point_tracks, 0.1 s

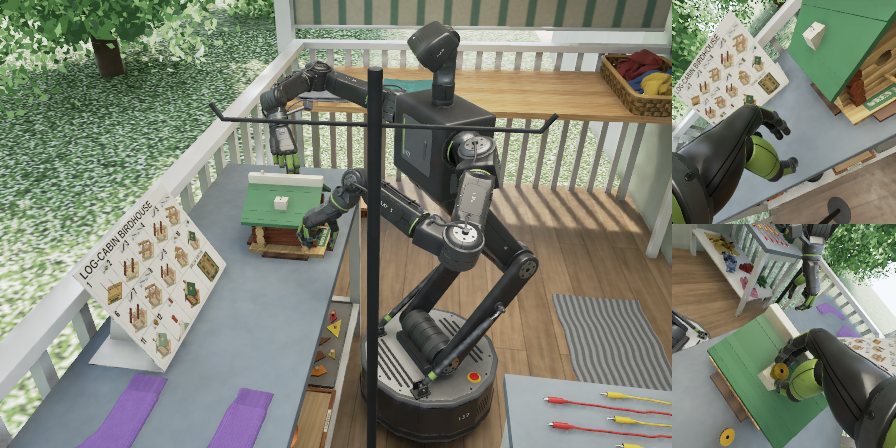R -136 -159 1675, 6 86 51, 27 48 -83, 22, tips 10 27 124, 25 63 126, 6 65 126, -9 42 56, -22 41 51. L -43 51 1460, 2 87 50, 99 7 -16, 37, tips 15 -21 124, 24 -73 125, 7 -73 125, -10 -40 66, -21 -39 60. Base. Camera 942, -3 -85 -53
0: (286.6, 133.9, 1.614)
1: (289.2, 168.1, 1.693)
2: (291.9, 173.6, 1.658)
3: (0.010, 0.027, 0.124)
4: (0.025, 0.063, 0.126)
5: (0.006, 0.065, 0.126)
6: (-0.009, 0.042, 0.056)
7: (-0.022, 0.041, 0.051)
10: (317.3, 202.2, 1.400)
11: (329.3, 243.1, 1.455)
12: (308.2, 241.4, 1.464)
13: (0.015, -0.021, 0.124)
14: (0.024, -0.073, 0.125)
15: (0.007, -0.073, 0.125)
16: (-0.010, -0.040, 0.066)
17: (-0.021, -0.039, 0.060)
base: (0.000, 0.000, 0.000)

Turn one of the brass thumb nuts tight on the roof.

0: (286.4, 134.0, 1.613)
1: (288.7, 167.6, 1.696)
2: (292.1, 174.4, 1.654)
3: (0.012, 0.022, 0.124)
4: (0.024, 0.070, 0.126)
5: (0.006, 0.071, 0.125)
6: (-0.009, 0.041, 0.058)
7: (-0.021, 0.041, 0.052)
10: (317.4, 202.4, 1.400)
11: (329.3, 243.2, 1.455)
12: (308.2, 241.5, 1.464)
16: (-0.010, -0.040, 0.065)
